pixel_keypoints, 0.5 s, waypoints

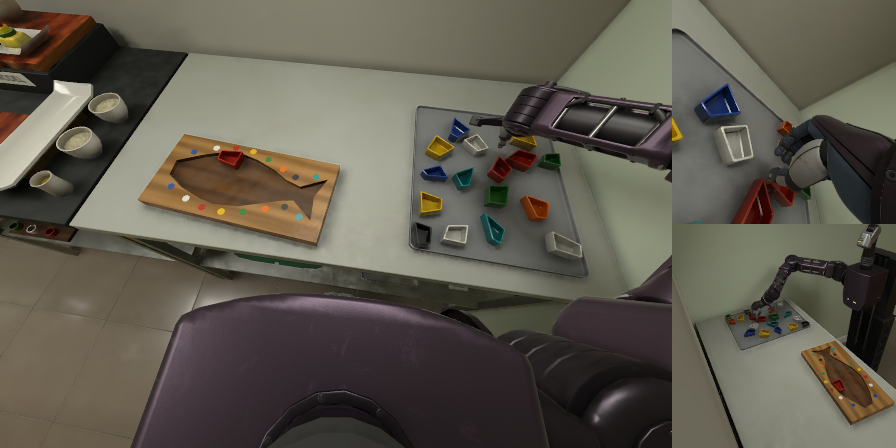R 418 -210 558, 28 38 88, 50 -85 20, 15, tips 13 26 105, 19 53 105, 5 53 105, -9 34 55, -18 33 50. Base. Camera 502, 0 -41 -91

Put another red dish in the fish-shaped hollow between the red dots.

R715343520687408513693388514t500500500i500500500m500500500r500500501l500500500 B500500500
